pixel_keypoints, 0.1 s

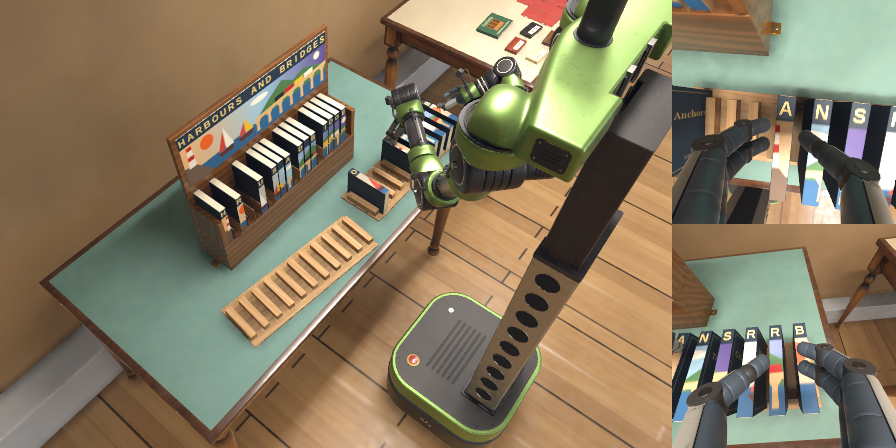R 369 -414 1919, -55 7 83, 63 -62 46, 29, tips 0 -24 145, 12 22 147, -12 22 147. L 202 -290 1876, -21 53 82, 63 -57 53, 30, tips 0 24 146, 12 -23 147, -12 -22 146. Base. Camera 1480, 0 -60 -80

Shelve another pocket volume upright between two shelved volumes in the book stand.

R633303500602323499612310501t500500500i500501500m500500500 L570332503563366501555374504t500500500i500500500m500501500 B500500500
